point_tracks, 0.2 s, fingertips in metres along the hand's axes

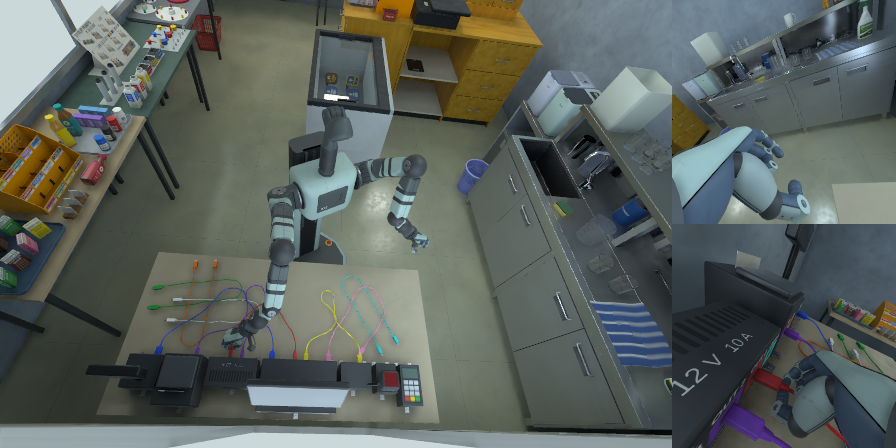R -406 490 1191, -15 85 51, -99 -16 -4, 0, tips 13 35 88, 16 45 89, 6 38 53, -8 37 47. L 392 123 1426, 9 82 56, -87 34 -36, 22, tips 14 -15 91, 13 -63 92, 6 -36 63, -8 -34 55. Base. Camera 1336, 12 -55 -83
0: (230.5, 327.8, 1.130)
1: (233.7, 348.8, 1.192)
2: (228.6, 348.1, 1.191)
3 thumb: (0.013, 0.035, 0.088)
4 index: (0.016, 0.045, 0.089)
5 middle: (0.006, 0.038, 0.053)
6 ring: (-0.008, 0.037, 0.047)
10: (420.4, 228.4, 1.358)
11: (415.3, 250.9, 1.419)
12: (422.1, 247.6, 1.434)
13 thumb: (0.014, -0.015, 0.091)
14 index: (0.013, -0.063, 0.092)
15 middle: (0.006, -0.036, 0.063)
16 ring: (-0.008, -0.034, 0.055)
base: (0.000, 0.000, 0.000)

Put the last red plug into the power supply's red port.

0: (231.2, 330.6, 1.124)
1: (234.5, 351.8, 1.185)
2: (229.4, 351.2, 1.184)
3 thumb: (0.017, 0.044, 0.083)
4 index: (0.018, 0.033, 0.083)
10: (420.5, 228.7, 1.358)
11: (415.4, 251.2, 1.418)
12: (422.2, 247.8, 1.433)
16 ring: (-0.008, -0.033, 0.055)
base: (0.000, 0.000, 0.001)
